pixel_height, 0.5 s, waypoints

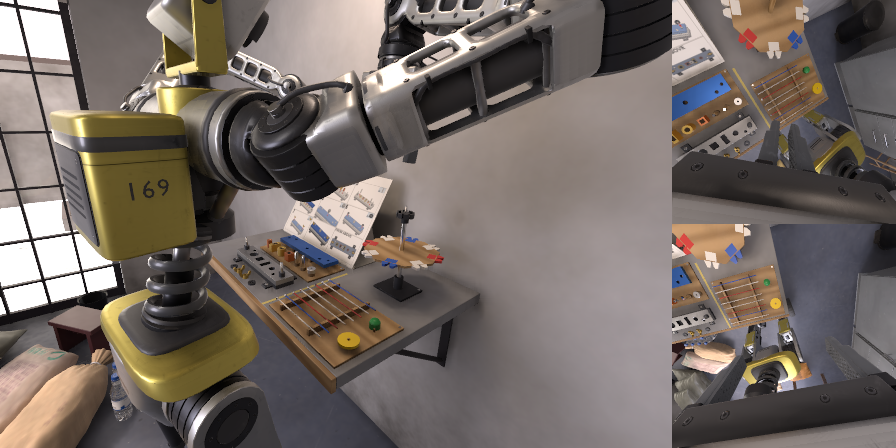R 77 59 548, -14 98 -11, 62 0 -79, 110. L -59 153 781, 21 94 -27, -6 -27 -96, 14. Base. Camera 454, 1 32 95, 100 -3 0

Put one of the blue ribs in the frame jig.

R381150395 L316206225464408523500 B500500500
